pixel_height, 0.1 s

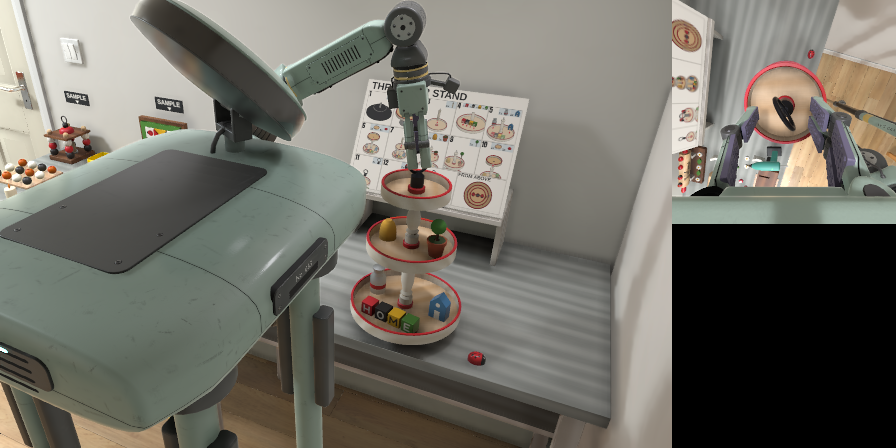R 171 395 995, 19 98 -1, -17 3 -99, 64. Base. Camera 816, 1 49 87, 100 -1 0

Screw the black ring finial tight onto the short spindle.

R418152421497472497466
